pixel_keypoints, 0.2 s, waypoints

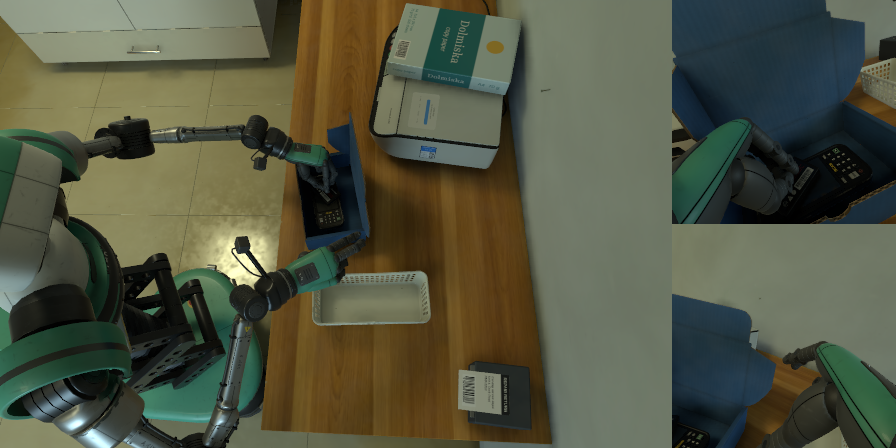R -4 49 957, 36 -24 90, 85 -31 -43, 96, tips 15 -13 123, 23 104 125, 6 106 126, -10 40 66, -21 39 60. L -26 -94 1163, 35 69 63, -94 22 27, 0, tips 14 -41 120, 23 -49 125, 4 -48 122, -10 -42 61, -22 -40 54. Base. Camera 1078, -8 -39 -92

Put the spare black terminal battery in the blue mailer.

R476559501480544501526521496t500503501i500499500m500498500l500500500 L472391513485449513492446513t499501500i501500500m499496504r500500500l500500500 B500500500
